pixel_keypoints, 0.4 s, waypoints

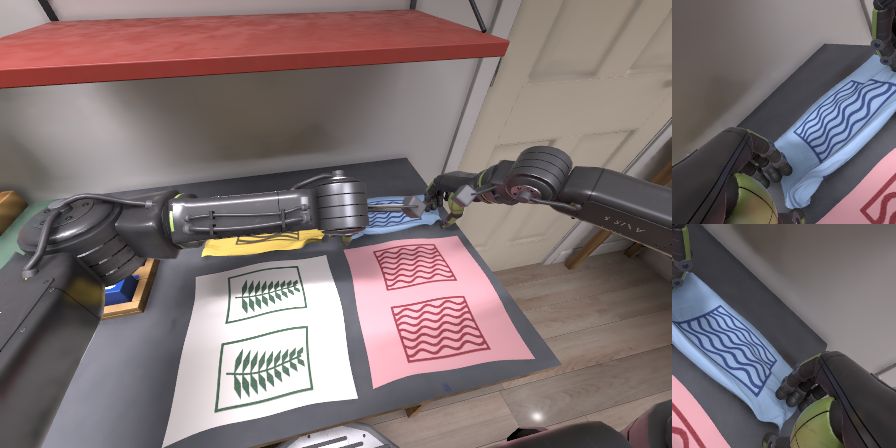R 223 -21 586, -5 62 78, -37 -74 56, 35, tips 15 22 124, 21 72 126, 4 72 125, -13 73 122, -27 74 110. L 20 11 553, 0 60 80, 3 80 -60, 35, tips 15 -22 124, 21 -72 125, 4 -72 125, -13 -72 122, -27 -75 109. Base. Head -12 45. Camera 426, 0 -71 -71

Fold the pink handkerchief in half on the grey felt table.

R628406455612489459595457468t500495500i500505500m500505500r500505500l500506499 L510427463510515456508478471t500505500i500494500m500495500r500493500l500495500 B500500500
